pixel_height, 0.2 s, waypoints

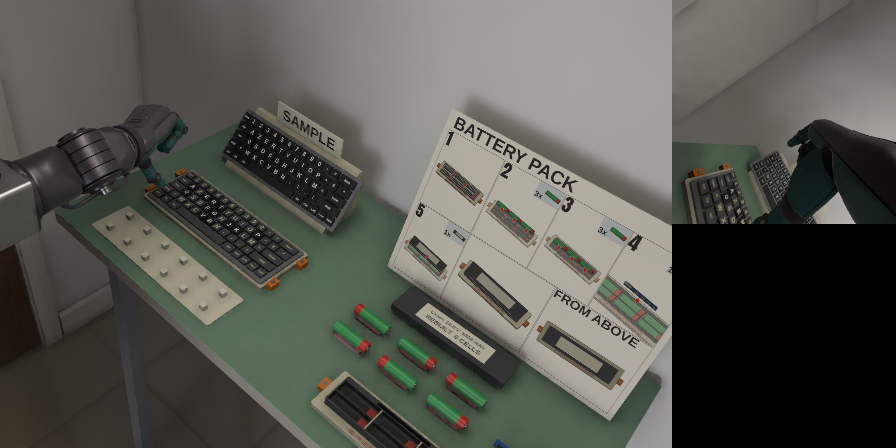R -195 675 889, 34 82 46, 6 -51 86, 64, tips 15 -9 122, 15 103 118, 6 37 86, -8 31 78, -18 32 70. Base. Camera 811, 8 67 74, 99 -12 0

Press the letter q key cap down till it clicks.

done
